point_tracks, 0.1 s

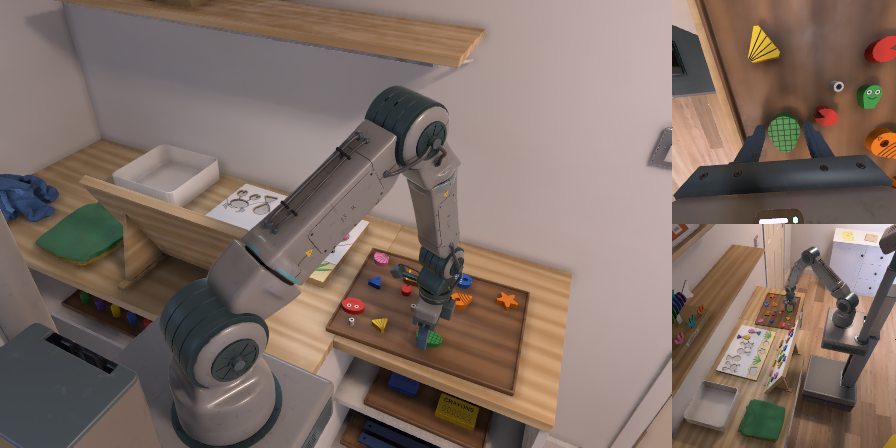R 203 245 1084, -2 81 59, 45 -52 72, 54. Base. Camera 861, 2 -80 -59
0: (433.2, 294.1, 1.013)
1: (420.3, 344.4, 1.057)
2: (430.8, 321.6, 1.111)
base: (0.000, 0.000, 0.000)

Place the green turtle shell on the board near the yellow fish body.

0: (433.3, 293.8, 1.013)
1: (423.3, 337.7, 1.071)
2: (428.2, 327.2, 1.096)
